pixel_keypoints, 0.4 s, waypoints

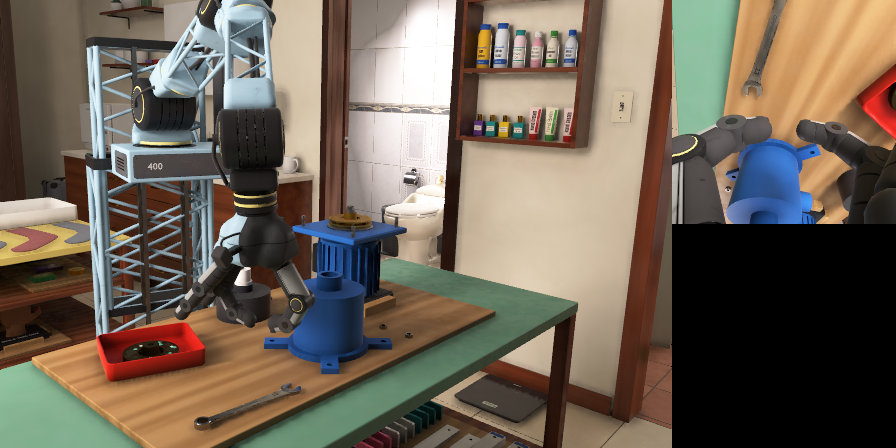R -108 151 909, 2 96 27, -90 -11 43, 23, tips 0 -24 158, 30 125 157, 0 22 160, -30 124 157. Base. Camera 1240, 2 -98 -21

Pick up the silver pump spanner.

R393621407406758389385741409t500500500i500500500m500500500r500500500 B500500500
